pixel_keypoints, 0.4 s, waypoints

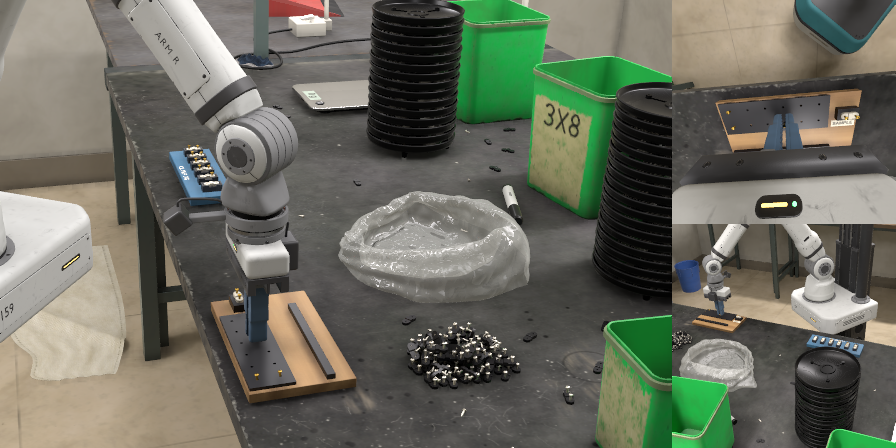R -92 120 1148, -4 91 42, -31 -41 86, 5. Camera 1385, 3 -91 -42

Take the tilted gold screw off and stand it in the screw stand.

R420514500423665497416643504
